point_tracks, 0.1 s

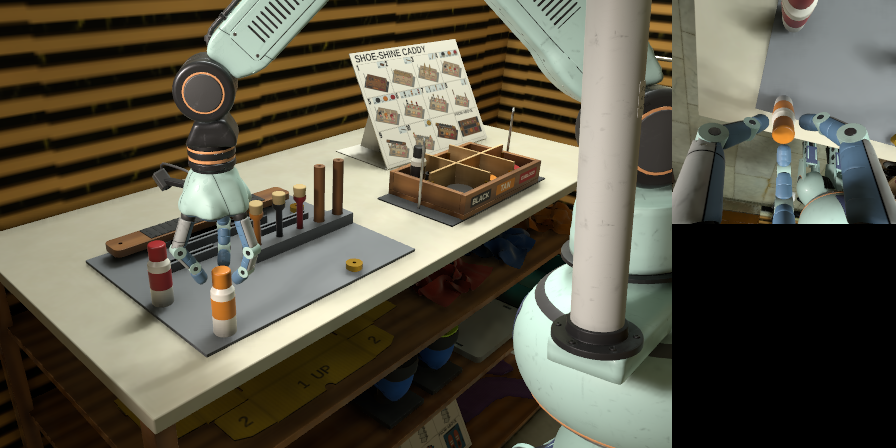R -159 62 844, -1 91 42, 85 -22 49, 40, tips 0 -28 147, 25 14 146, -24 14 147. Base. Camera 527, 2 -90 -43
0: (213.5, 186.6, 0.794)
1: (199.1, 273.1, 0.830)
2: (239.9, 262.2, 0.859)
3: (0.000, -0.028, 0.147)
4: (0.025, 0.014, 0.146)
5: (-0.024, 0.014, 0.147)
base: (0.000, 0.000, 0.000)

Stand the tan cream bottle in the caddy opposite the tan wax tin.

0: (213.9, 190.5, 0.796)
1: (199.3, 276.6, 0.832)
2: (240.2, 265.5, 0.861)
5: (-0.025, 0.014, 0.147)
base: (0.000, 0.000, 0.001)
